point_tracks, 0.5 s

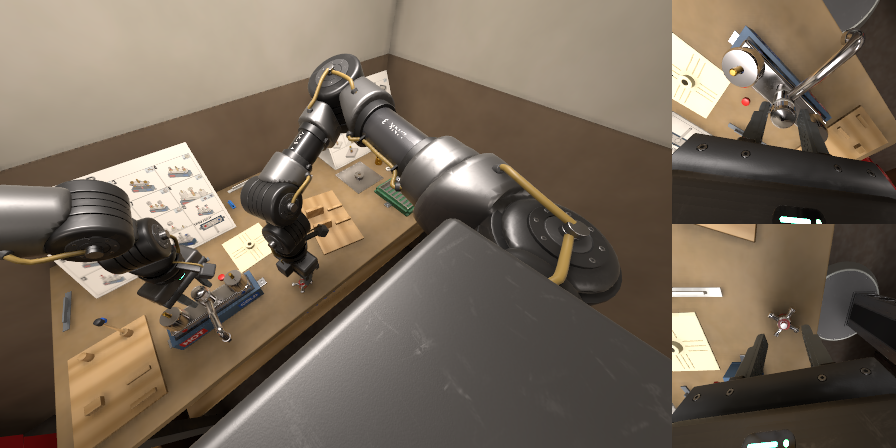R -99 138 614, 0 61 80, 79 48 -37, 48. L -320 161 522, 0 61 79, -32 75 -58, 40. Base. Camera 643, 0 -61 -79
0: (292.5, 251.2, 0.518)
1: (290.0, 266.5, 0.626)
2: (308.4, 280.6, 0.601)
10: (167.2, 268.9, 0.427)
11: (188.8, 304.3, 0.504)
12: (206.2, 280.4, 0.539)
base: (0.000, 0.000, 0.000)

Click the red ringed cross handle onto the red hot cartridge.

0: (292.5, 251.2, 0.518)
1: (290.0, 266.4, 0.626)
2: (308.4, 280.6, 0.601)
10: (167.4, 268.2, 0.427)
11: (201.4, 302.1, 0.507)
12: (194.6, 281.4, 0.537)
